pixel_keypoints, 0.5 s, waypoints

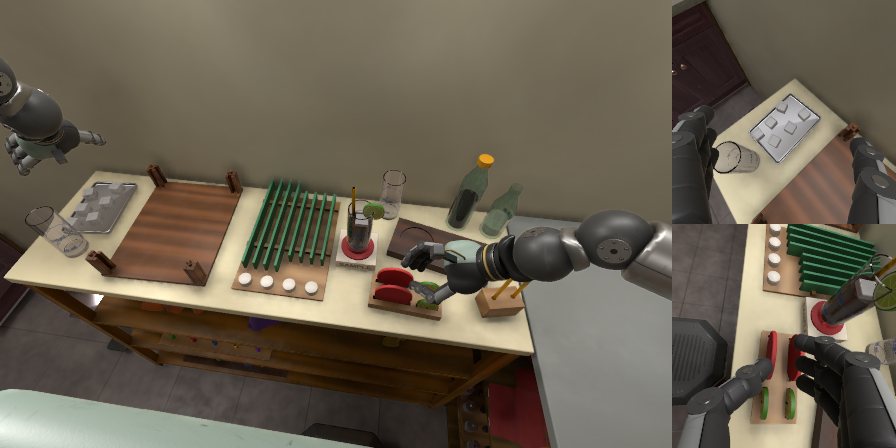R 159 100 638, -58 25 78, 7 -93 35, 21, tips 0 -20 145, 23 19 146, 0 19 146, -23 19 146. L -596 -160 699, -52 5 85, 77 -40 50, 126, tips 0 76 145, 23 -74 147, 0 -74 147, -23 -74 147. Base. Head 8 52. Camera 722, 0 -61 -79

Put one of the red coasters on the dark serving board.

R624583569572609551576578563t500501500i500500500m500500500r500500500 L213365500 B500500500 E501500
